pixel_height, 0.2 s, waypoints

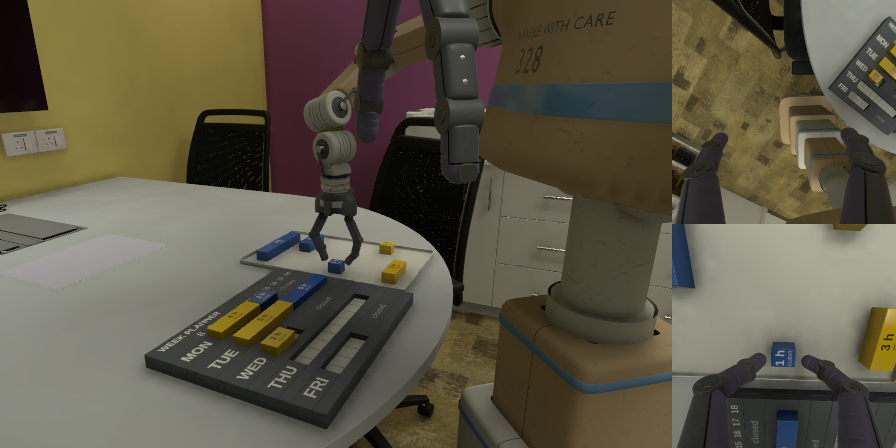R -4 358 920, 0 100 0, 90 0 -44, 40, tips 0 -29 146, 0 28 147. L 39 29 273, 0 100 0, -21 0 98, 126, tips 0 75 146, 0 -74 147. Base. Camera 399, 0 30 96, 100 1 0

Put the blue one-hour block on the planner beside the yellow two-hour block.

R335260030500500500501t500500500i500500500 L401133369500500500500 B500500500
